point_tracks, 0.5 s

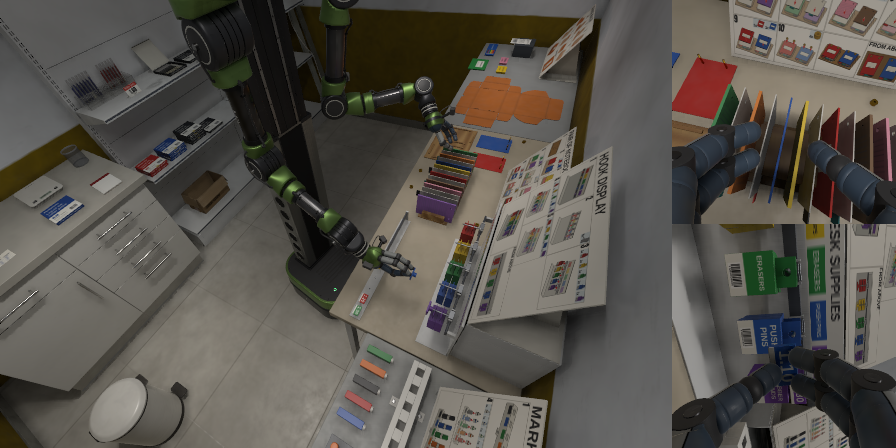R 221 149 945, 87 36 -33, -6 -60 -80, 5, tips 0 -10 145, 12 12 147, -12 12 147. L 460 -324 1210, 68 62 38, -37 75 -55, 36, tips 0 27 145, 12 -26 147, -12 -26 147. Base. Camera 996, -12 -63 -77
0: (370.9, 255.5, 0.985)
1: (405.5, 272.6, 0.955)
2: (406.5, 268.7, 0.935)
3: (0.000, -0.010, 0.145)
4: (0.012, 0.012, 0.147)
5: (-0.012, 0.012, 0.147)
10: (433.2, 119.4, 1.164)
11: (448.9, 146.2, 1.195)
12: (451.1, 137.8, 1.225)
13: (0.000, 0.027, 0.145)
14: (0.012, -0.026, 0.147)
15: (-0.012, -0.026, 0.147)
base: (0.000, 0.000, 0.000)

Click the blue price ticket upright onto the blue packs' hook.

0: (381.4, 260.9, 0.974)
1: (417.5, 276.4, 0.933)
2: (418.0, 273.1, 0.918)
3: (0.000, 0.016, 0.128)
4: (0.012, -0.011, 0.135)
5: (-0.012, -0.012, 0.135)
10: (433.3, 119.5, 1.164)
11: (449.0, 146.3, 1.194)
12: (451.2, 137.9, 1.225)
